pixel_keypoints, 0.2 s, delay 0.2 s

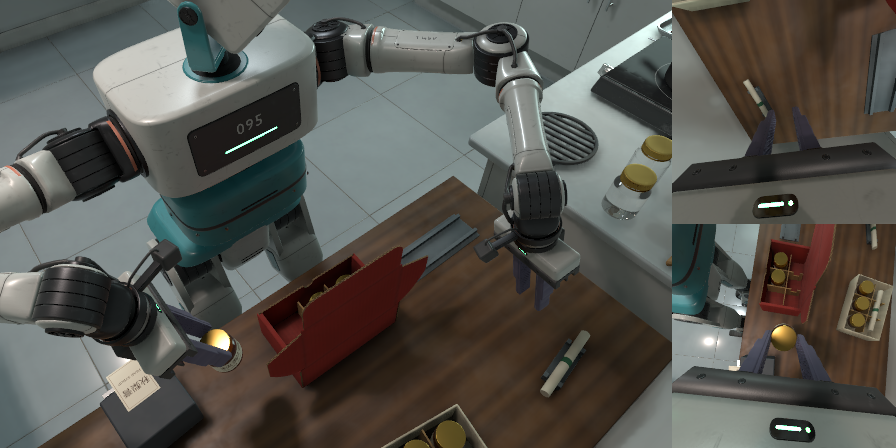R -180 171 739, 32 37 87, 62 61 -49, 46. L 339 121 888, 26 62 74, -50 -57 65, 32. Base. Camera 928, 0 -62 -78

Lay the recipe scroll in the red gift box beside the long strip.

R323652499364655496384698503 L731605530711655518737681519 B500500500
